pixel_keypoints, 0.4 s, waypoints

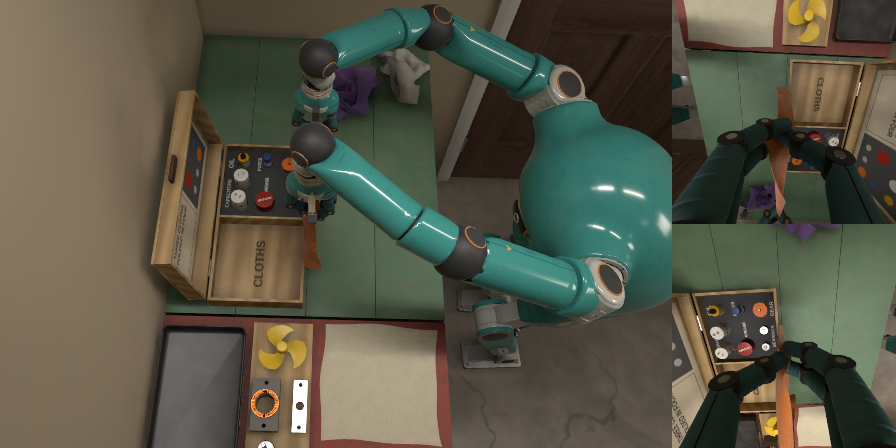R -44 -201 1355, -5 43 90, 100 4 4, 0, tips 0 -5 141, 12 6 145, -12 5 144. L -48 -24 1212, -4 44 90, -100 -4 -3, 0, tips 0 2 142, 12 0 143, -12 -7 145. Base. Camera 2126, 4 -44 -90

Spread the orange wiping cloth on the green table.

R480310503475360503484361503t500522485i500480489m500481489 L476437501469482501479483501t500477483i500515492m500523487
